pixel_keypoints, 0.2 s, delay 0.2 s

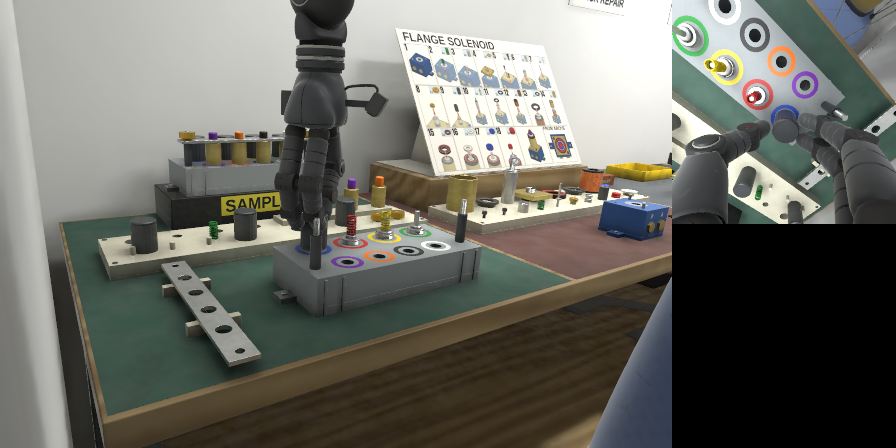R -27 -18 640, -4 96 28, -33 25 -91, 35, tips 0 -30 177, 15 27 178, -15 28 178. Base. Camera 268, 4 -96 -28

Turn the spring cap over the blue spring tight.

R481342499470471501486488498t500500500i500501501m500500500 B500500500
